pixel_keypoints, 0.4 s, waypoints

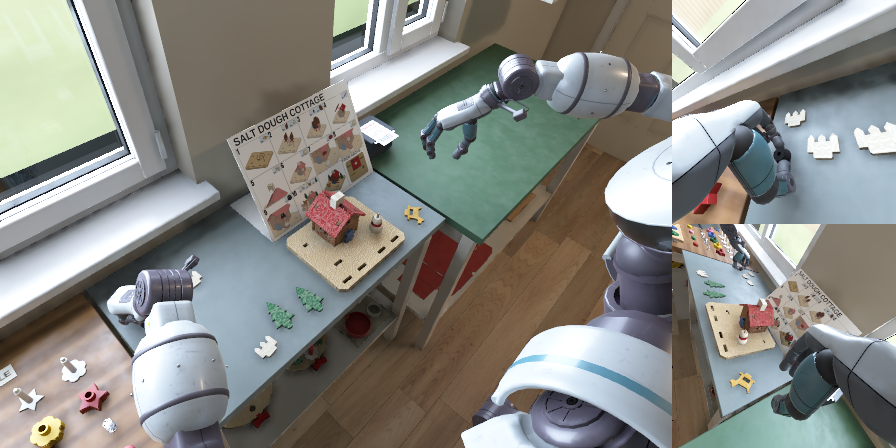R 292 -192 1153, -7 65 75, -100 -10 -1, 45, tips 21 25 153, 30 91 155, 6 91 154. L -436 227 986, -6 65 75, 97 23 -12, 11, tips 24 -35 133, 26 -78 135, 9 -56 79. Base. Camera 926, 6 -66 -75

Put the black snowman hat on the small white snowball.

R620335500620393500594390500t500500500i500499500m500500500 L355544510369593508362587510t501495498i501505498m500500500 B500500500
